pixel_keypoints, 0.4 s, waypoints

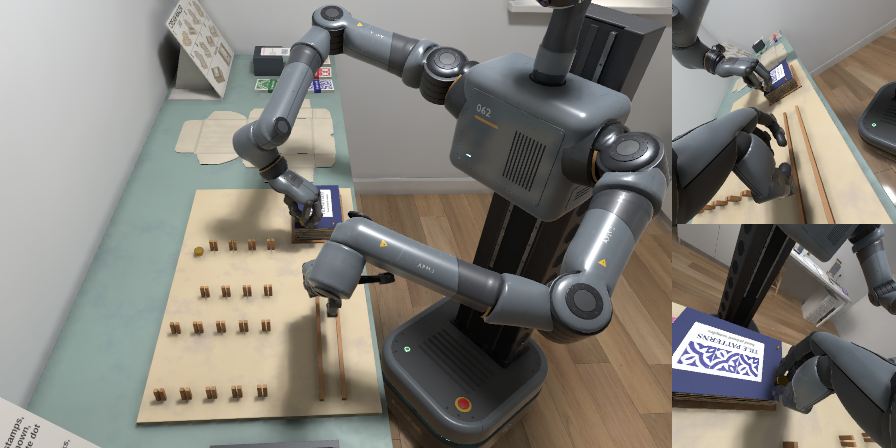R -77 -14 1152, -3 76 65, 94 25 -24, 12, tips 17 33 123, 25 62 124, 6 61 124, -13 40 59. L -16 150 955, -2 75 66, 28 64 -72, 12, tips 17 -26 107, 26 -67 109, 6 -44 74, -13 -40 67. Base. Camera 814, 3 -76 -65

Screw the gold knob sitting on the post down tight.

R467428503466486505469494500t502509497i500495499m500496498r500500499 L491548501t500500500i500500500m500500500r500500500 B500500500
